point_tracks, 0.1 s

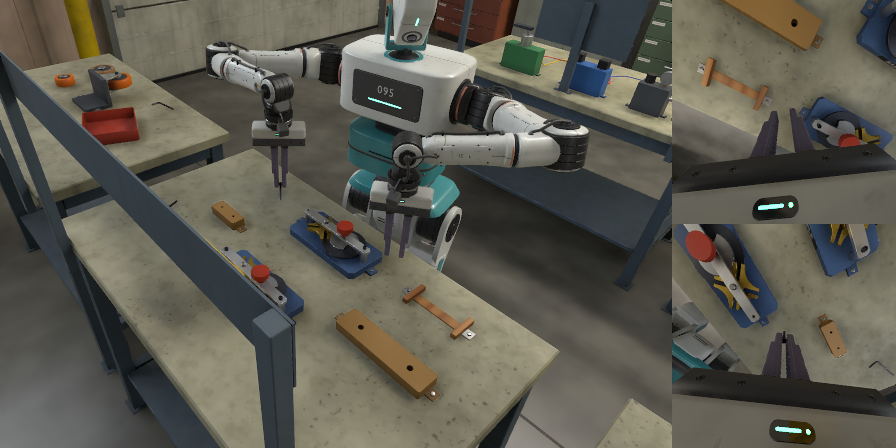R -147 -112 1328, -4 79 61, -100 1 -8, 8. L 135 59 1155, -3 80 60, -98 -14 15, 22. Base. Camera 862, 3 -79 -61
0: (278.3, 140.2, 1.254)
1: (284.8, 180.7, 1.329)
2: (274.1, 180.7, 1.327)
10: (399.2, 206.0, 1.082)
11: (384.6, 247.3, 1.158)
12: (402.8, 250.1, 1.152)
base: (0.000, 0.000, 0.000)

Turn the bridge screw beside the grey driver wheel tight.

0: (297.4, 140.0, 1.244)
1: (301.5, 180.5, 1.319)
2: (294.0, 181.3, 1.315)
10: (389.1, 201.0, 1.101)
11: (375.2, 243.5, 1.172)
12: (392.8, 242.6, 1.177)
